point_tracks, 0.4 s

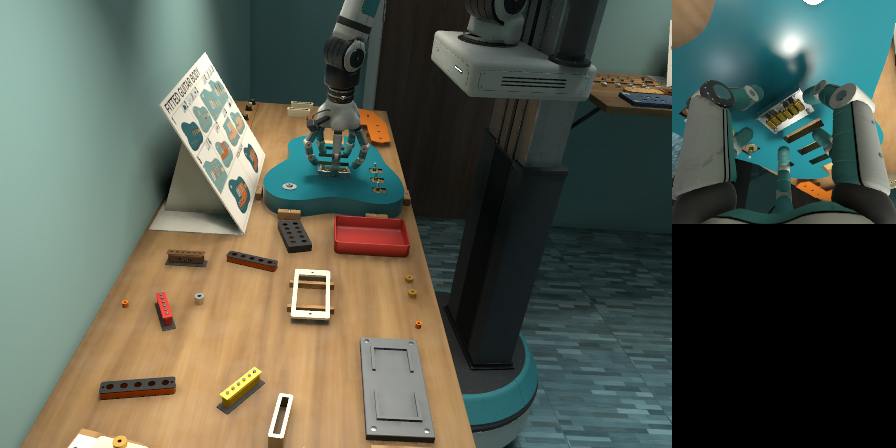R -2 -156 1337, -8 81 58, 0 -58 81, 81, tips 0 -51 147, 45 -15 146, 28 38 146, -28 38 147, -47 -17 146. Base. Camera 600, 7 -87 -49
0: (338.2, 109.7, 1.267)
1: (333.9, 167.7, 1.296)
2: (334.0, 146.7, 1.378)
3: (0.000, -0.051, 0.147)
4: (0.045, -0.015, 0.146)
5: (0.028, 0.038, 0.146)
6: (-0.028, 0.038, 0.147)
7: (-0.047, -0.017, 0.146)
base: (0.000, 0.000, 0.000)

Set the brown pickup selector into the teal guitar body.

0: (338.5, 104.5, 1.262)
1: (334.3, 162.5, 1.291)
2: (334.4, 142.1, 1.372)
3: (0.000, -0.048, 0.147)
4: (0.045, -0.014, 0.146)
5: (0.028, 0.039, 0.147)
7: (-0.045, -0.014, 0.146)
